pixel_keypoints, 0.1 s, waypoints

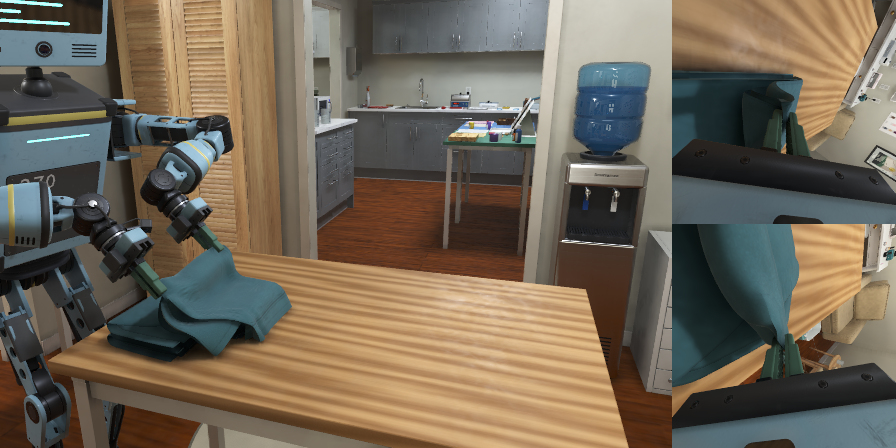R -360 134 1064, 68 74 -4, 66 -63 -42, 5. L -292 61 1282, 69 73 -2, 65 -63 -42, 8. Base. Camera 551, -1 -96 -28

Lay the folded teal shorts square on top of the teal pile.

R280536505317604503321597505 L345487503381534503375544503 B500500500
